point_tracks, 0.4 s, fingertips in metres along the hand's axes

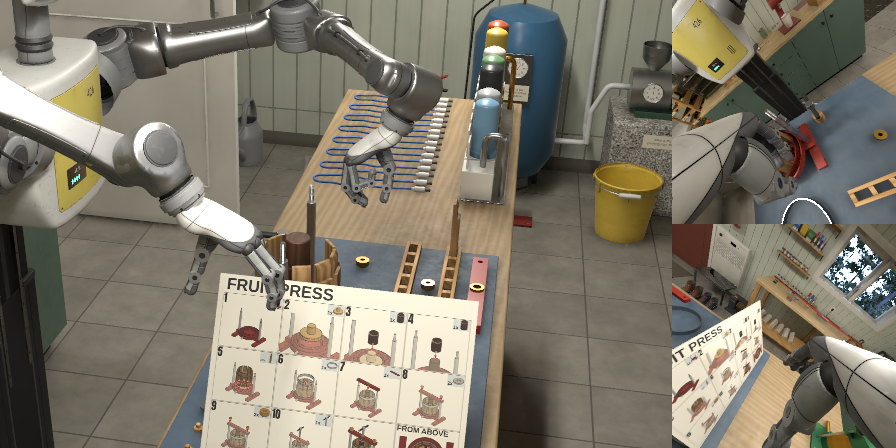R -146 93 1478, -3 89 45, 98 11 -15, 104, tips 9 -10 133, 25 112 135, 7 113 135, -11 113 131. L 70 -52 1985, 14 92 35, 99 -12 -10, 22, tips 15 -30 134, 25 -68 136, 7 -68 135, -11 -44 71. Base. Camera 1110, 2 -89 -45
0: (231.0, 212.4, 1.424)
1: (191.0, 283.0, 1.487)
2: (274.8, 293.0, 1.468)
3 thumb: (0.009, -0.010, 0.133)
4 index: (0.025, 0.112, 0.135)
5 middle: (0.007, 0.113, 0.135)
6 ring: (-0.011, 0.113, 0.131)
10: (363.3, 136.3, 1.943)
11: (382.5, 194.7, 1.983)
12: (360.9, 197.3, 1.987)
13 thumb: (0.015, -0.030, 0.134)
14 index: (0.025, -0.068, 0.136)
15 middle: (0.007, -0.068, 0.135)
16 ring: (-0.011, -0.044, 0.071)
base: (0.000, 0.000, 0.000)

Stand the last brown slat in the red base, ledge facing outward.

0: (231.2, 213.0, 1.424)
1: (191.0, 283.5, 1.487)
2: (274.9, 293.5, 1.468)
10: (393.7, 127.7, 1.977)
11: (413.3, 180.1, 2.036)
12: (397.5, 188.5, 2.016)
14 index: (0.025, -0.068, 0.135)
